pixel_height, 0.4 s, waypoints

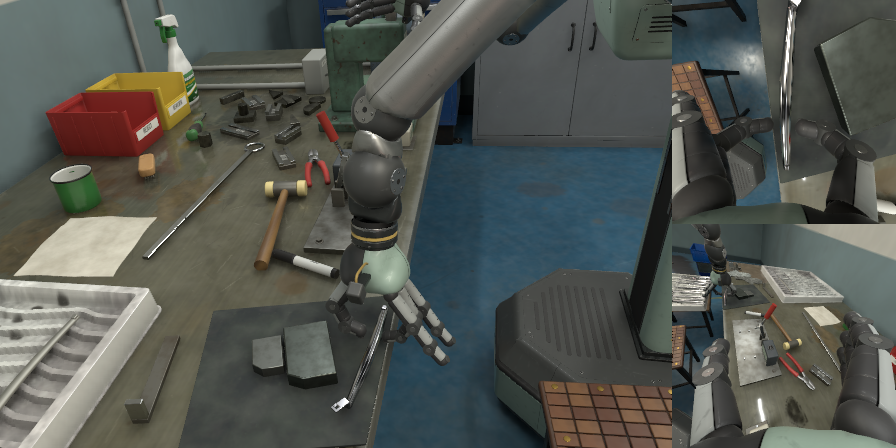R 70 258 1157, -60 26 -76, -80 -30 52, 126, tips 0 -75 145, 23 74 147, 0 74 147, -23 74 147. L 1 539 549, -7 98 -19, -93 1 38, 22, tips 0 21 129, 23 -99 132, 0 -19 130, -23 -98 133. Camera 559, -5 53 84, 100 10 0

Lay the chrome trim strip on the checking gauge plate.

R381023300 L370346022496503502499t500500500i500496496m500499500r500495495
